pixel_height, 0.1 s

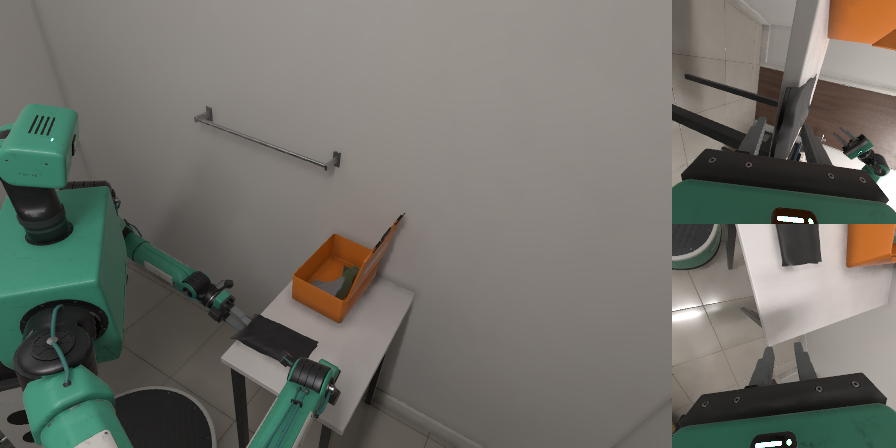R 67 903 499, 21 90 38, 43 -43 80, 30. L -188 1066 805, 82 34 -46, 30 -94 -15, 52. Base. Camera 1063, 6 61 79, 99 -10 0

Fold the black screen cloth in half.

R324393160500500500501 L245326000500499500495 B500500500
